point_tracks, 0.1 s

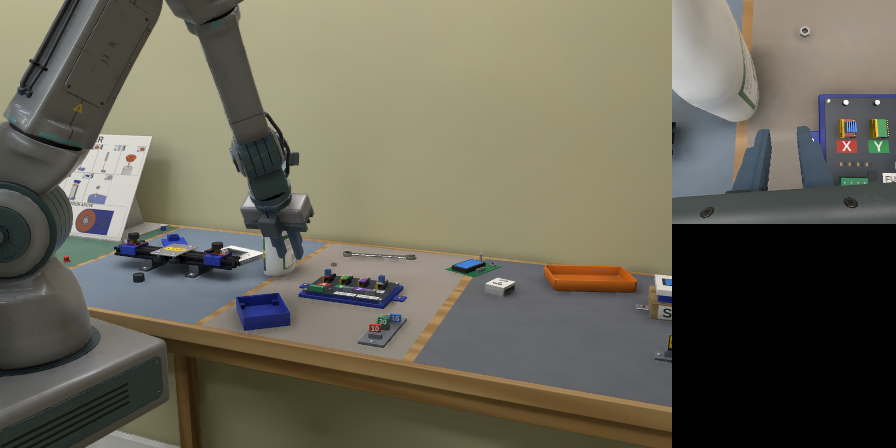R -82 48 1153, 18 72 67, 95 5 -31, 22. Base. Camera 382, -1 -97 -23
0: (272.6, 200.1, 1.073)
1: (278.4, 249.0, 1.160)
2: (299.9, 250.5, 1.147)
base: (0.000, 0.000, 0.000)

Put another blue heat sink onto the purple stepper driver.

0: (244.4, 197.3, 1.081)
1: (247.8, 247.4, 1.165)
2: (269.9, 248.0, 1.157)
